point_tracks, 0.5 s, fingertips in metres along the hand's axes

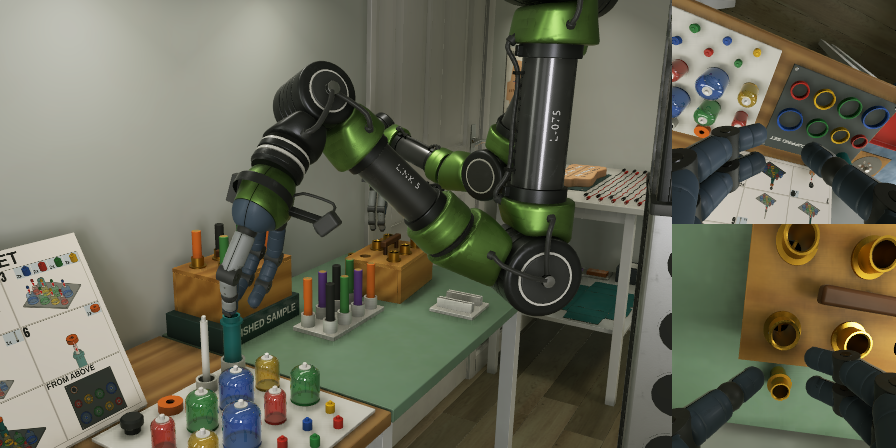R 107 -2 1702, -1 99 15, -23 14 -96, 29, tips 0 -23 144, 12 23 147, -12 23 146. L -108 81 770, -28 92 27, -29 18 -94, 25, tips 0 21 145, 12 -21 146, -12 -20 146. Base. Camera 554, 0 -97 -25
0: (379.5, 173.9, 1.684)
1: (380.0, 220.9, 1.725)
2: (376.6, 223.6, 1.678)
3 thumb: (0.000, -0.023, 0.144)
4 index: (0.012, 0.023, 0.147)
5 middle: (-0.012, 0.023, 0.146)
10: (265.4, 195.3, 0.738)
11: (229.9, 300.9, 0.749)
12: (246.8, 289.6, 0.791)
13 thumb: (0.000, 0.021, 0.145)
14 index: (0.012, -0.021, 0.146)
15 middle: (-0.012, -0.020, 0.146)
base: (0.000, 0.000, 0.000)

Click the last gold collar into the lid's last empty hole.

0: (353.4, 195.4, 1.718)
1: (354.4, 240.9, 1.761)
2: (349.9, 244.3, 1.712)
3 thumb: (0.000, -0.024, 0.145)
4 index: (0.012, 0.024, 0.147)
5 middle: (-0.012, 0.024, 0.146)
10: (264.7, 195.4, 0.738)
11: (229.4, 301.0, 0.749)
12: (246.2, 289.7, 0.791)
13 thumb: (0.000, 0.022, 0.145)
